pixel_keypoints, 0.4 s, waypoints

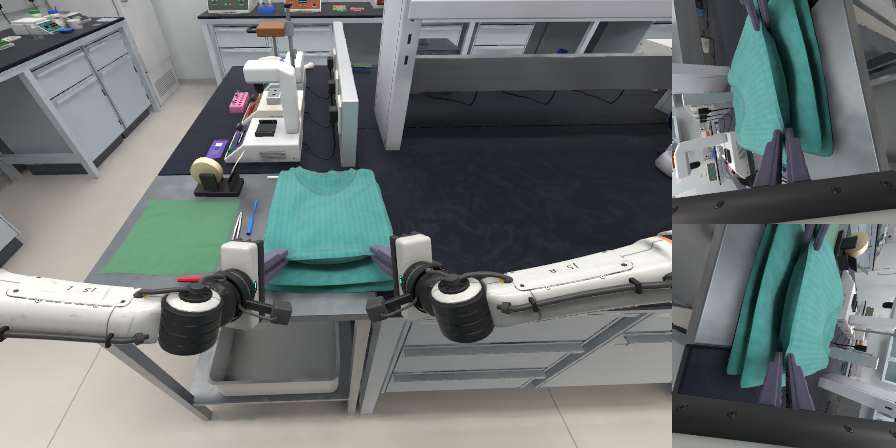R 85 59 593, -24 -16 96, -12 -97 -19, 7. L -111 68 584, 21 -16 96, -2 98 17, 7. Base. Head 0 45. Camera 1375, 0 -71 -70

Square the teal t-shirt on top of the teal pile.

R568570503541550501541536503 L415580502444557501444542503
